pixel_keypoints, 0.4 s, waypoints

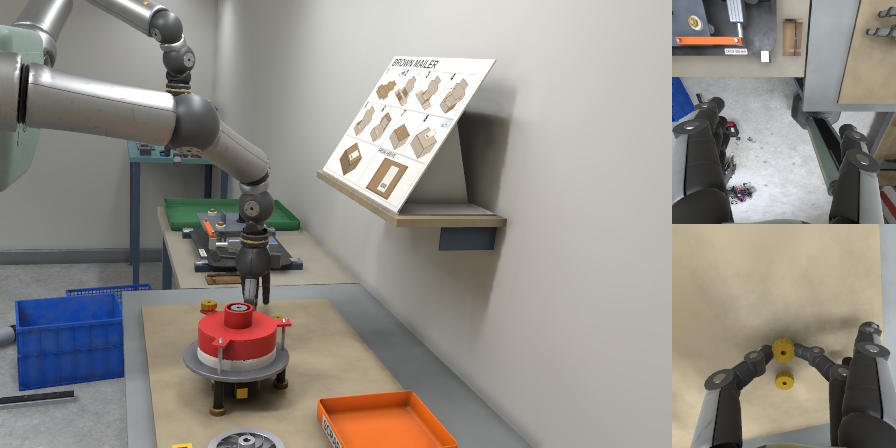R -184 188 1436, -7 97 22, 0 -23 97, 20, tips 0 -20 145, 23 88 141, 0 17 146, -23 78 145. L -395 -170 1636, -8 97 23, 24 24 -94, 126, tips 0 76 145, 23 -74 147, 0 -74 147, -23 -74 147. Base. Camera 572, 8 -97 -23

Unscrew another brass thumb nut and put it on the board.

R418555500414636506416630495t500516494i500501499m500477490r500500500 L342324499342403500341391500 B500500500
